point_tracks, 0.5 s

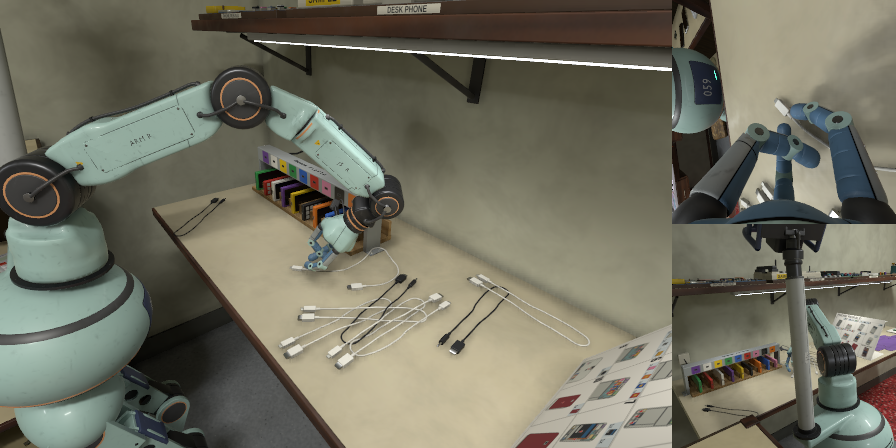R -67 82 924, -69 56 46, 69 69 20, 26, tips 0 29 102, 15 9 146, -15 9 146. Base. Camera 536, 1 -89 -46
0: (341.9, 229.5, 0.868)
1: (300.8, 250.1, 0.919)
2: (314.3, 262.9, 0.928)
3: (0.000, 0.029, 0.102)
4: (0.015, 0.009, 0.146)
5: (-0.015, 0.009, 0.146)
base: (0.000, 0.000, 0.000)

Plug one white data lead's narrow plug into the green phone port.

0: (337.2, 239.1, 0.874)
1: (296.7, 259.0, 0.925)
2: (310.0, 271.6, 0.934)
